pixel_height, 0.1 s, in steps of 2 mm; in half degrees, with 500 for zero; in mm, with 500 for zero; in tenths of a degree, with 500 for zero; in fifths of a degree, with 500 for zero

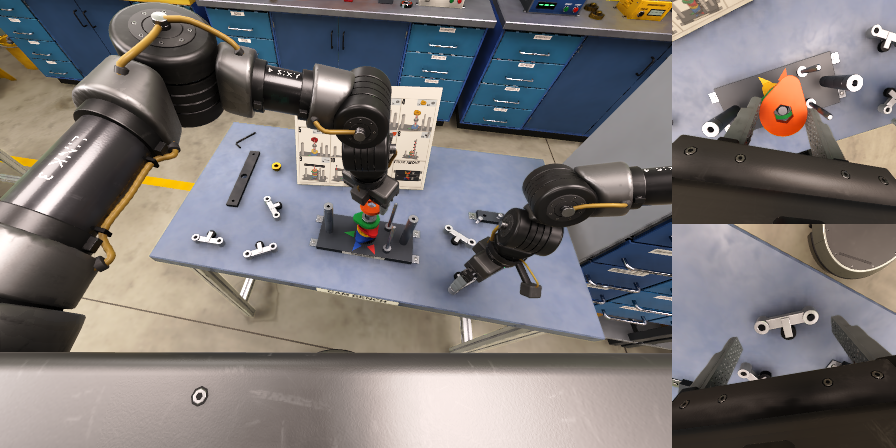R 340 602 237, 0 100 0, -89 0 -46, 109. L 87 493 378, 18 96 21, 76 0 -65, 55. Base. Head 0 57. Camera 1519, 0 84 54, 100 0 0

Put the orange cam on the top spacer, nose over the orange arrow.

R474274459 L370206502500500500488 B500500500 E500500
